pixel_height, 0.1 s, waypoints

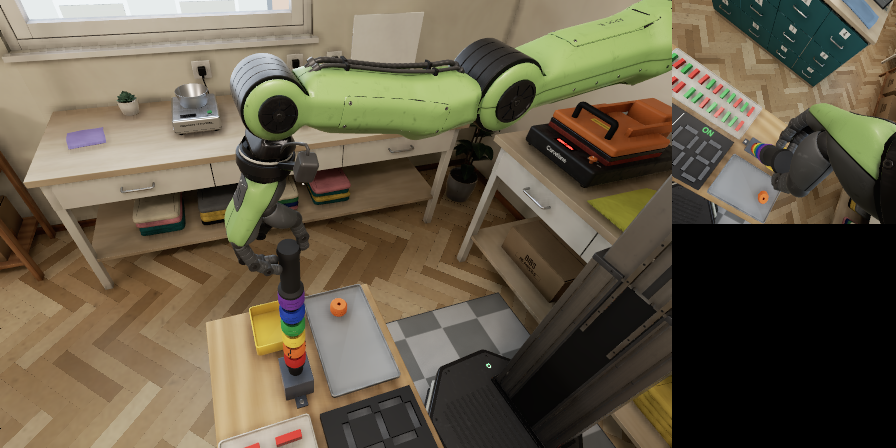R -48 394 347, 47 87 16, -82 50 -28, 33, tips 13 24 123, 25 71 125, 6 73 125, -10 44 55. Base. Camera 815, 3 69 72, 100 -5 0

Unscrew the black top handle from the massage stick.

R288254418507419504486t500512497i498492498m501493498r500500500 B500500500
